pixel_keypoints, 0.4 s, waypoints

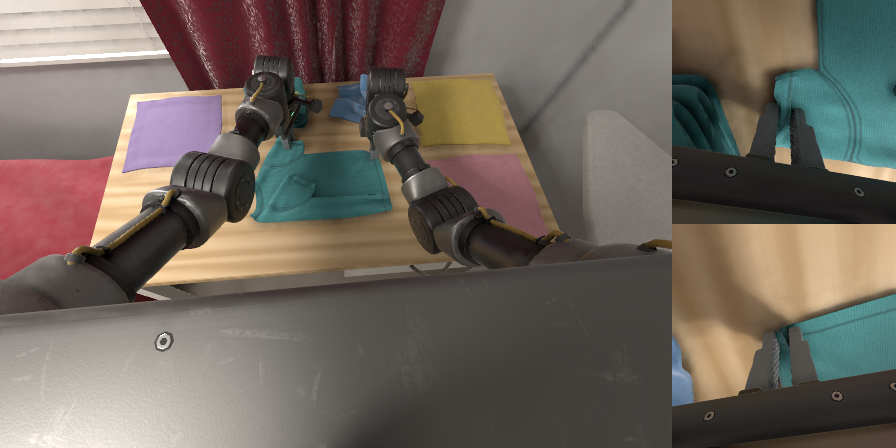R 104 -196 800, 1 43 90, 8 90 -43, 13. L -130 -227 814, 0 43 90, -30 86 -41, 14. Base. Camera 1517, 0 -41 -91

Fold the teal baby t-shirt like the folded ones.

R542345500537388498538399502 L444328501450384502453374498 B500500500
